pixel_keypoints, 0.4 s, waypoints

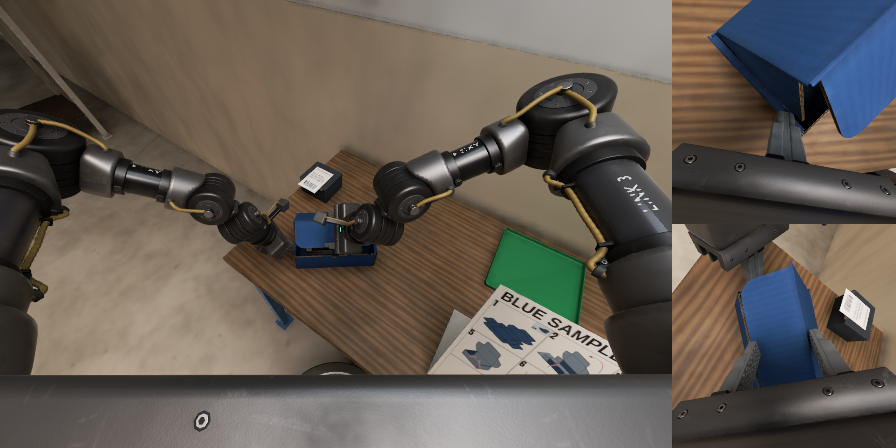R -17 18 643, -45 8 89, -3 -100 7, 62. L -131 63 717, 35 31 88, 61 64 -47, 0. Base. Head 0 54. Camera 711, 0 -59 -81

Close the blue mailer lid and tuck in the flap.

R515503517492530514491483514 L431518517456538515453531515 B500500500 E499500
